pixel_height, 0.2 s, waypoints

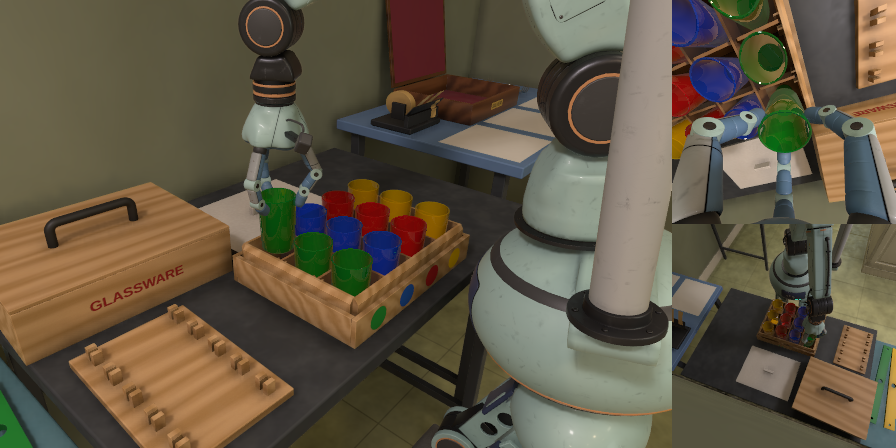R -81 331 718, 0 100 0, -100 0 0, 51, tips 0 -32 146, 30 17 146, -29 17 146. Base. Camera 482, 1 46 89, 100 -3 0

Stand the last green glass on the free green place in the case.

R277212126501500501485t500516495i477489491m523489491
